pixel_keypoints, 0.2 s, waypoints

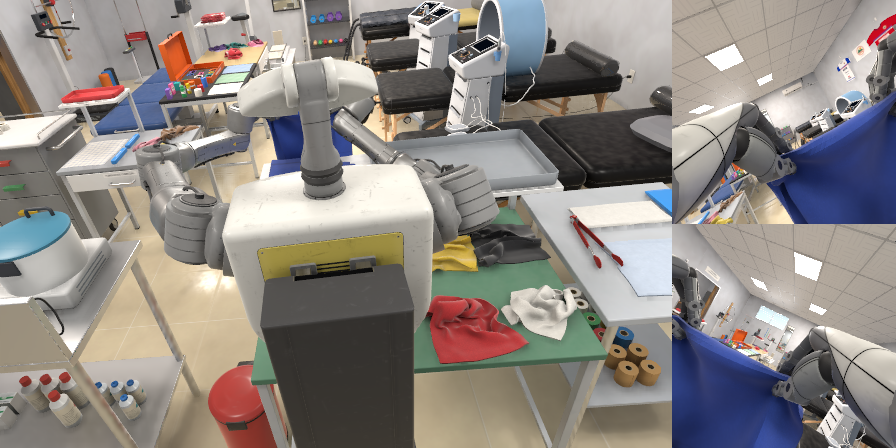R -17 -408 1510, -24 25 94, -19 -96 21, 3, tips 16 37 135, 25 56 136, 10 56 136, -12 52 131. L -207 -393 1519, 33 18 93, 1 98 -20, 3, tips 16 -35 135, 25 -54 136, 4 -55 137, -11 -50 130. Base. Camera 1028, -10 -81 -57

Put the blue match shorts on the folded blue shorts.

R504313488496341490495336489t506542480i495477489m496487493r500495498 L424325488440349490440344489t506457480i494523489m501514492r500503498 B501500500
